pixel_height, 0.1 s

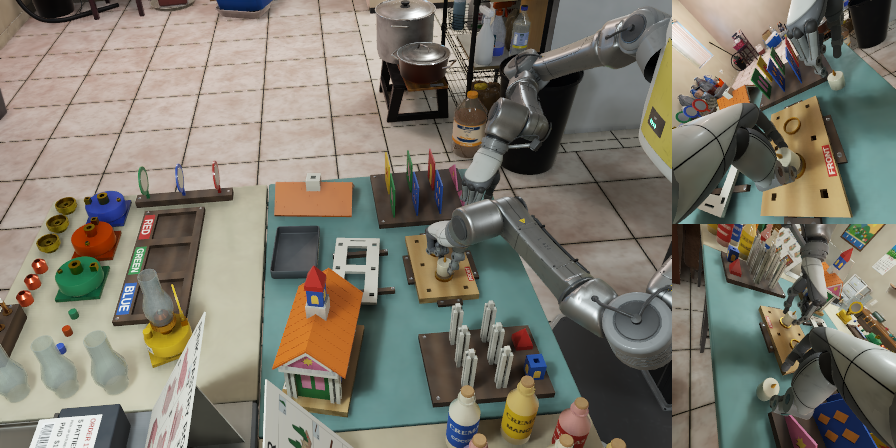R 310 939 1167, 0 100 0, -66 0 -75, 26, tips 14 22 134, 17 80 136, 7 47 80, -11 43 71. L 202 953 994, 0 100 0, 40 0 -92, 15, tips 15 -28 134, 16 -71 135, 7 -48 68, -11 -47 60. Base. Camera 1008, -3 64 77, 100 5 0

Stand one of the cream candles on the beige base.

R479208069t500500500i500500500m500500500r500500500 L445261056500500500485t500483496i502515495m500500500r500500500 B500500500
